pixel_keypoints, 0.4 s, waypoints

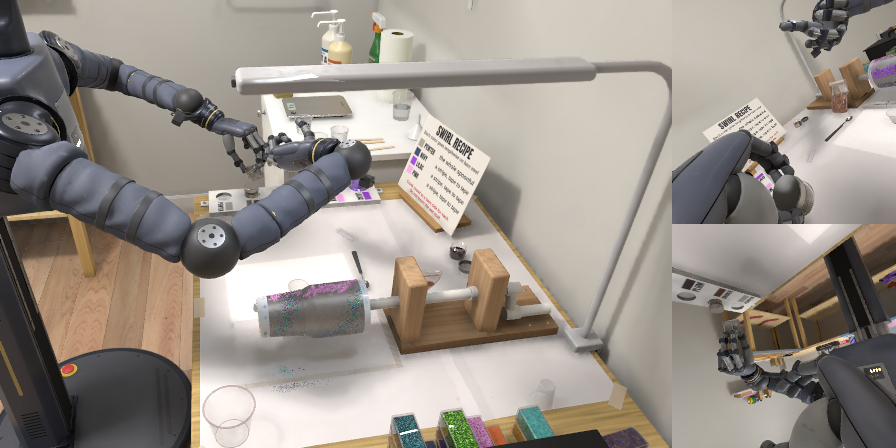R -104 -190 1186, -31 -72 62, -77 57 27, 55, tips 15 11 124, 24 81 126, 6 82 125, -10 41 66, -21 39 59. L -209 -148 1405, 36 90 26, -88 24 40, 32, tips 14 -20 124, 23 -67 125, 6 -68 125, -10 -43 56, -22 -42 51. Base. Camera 811, 3 -83 -56

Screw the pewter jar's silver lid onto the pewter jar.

R466421498465348497437382499t500500500i500500500m500499500r500500500l500500500 L398344499411415497424408502t504467489i498516495m500514494r500500500l501500500 B484500524
